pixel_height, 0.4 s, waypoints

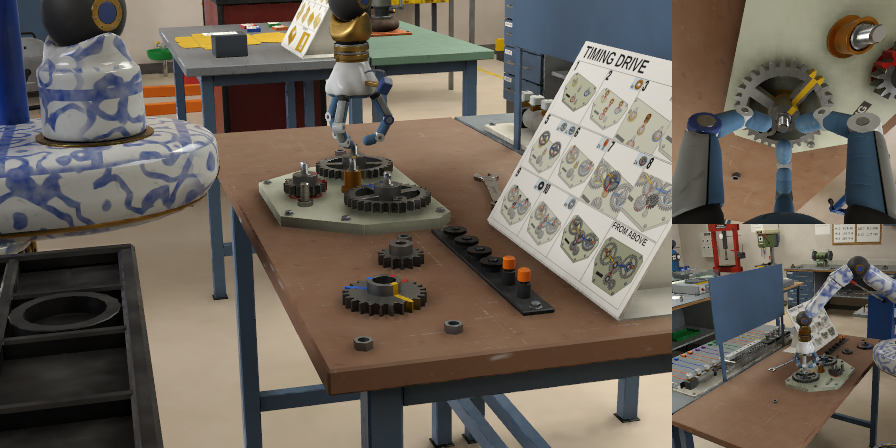R 20 384 1792, 0 100 0, -99 0 -11, 29, tips 0 -23 131, 19 11 131, -19 11 130. Base. Camera 452, -1 28 96, 100 3 0

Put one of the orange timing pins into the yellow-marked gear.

R371141092501530500496t500502502i499499501m501499501 B500500500
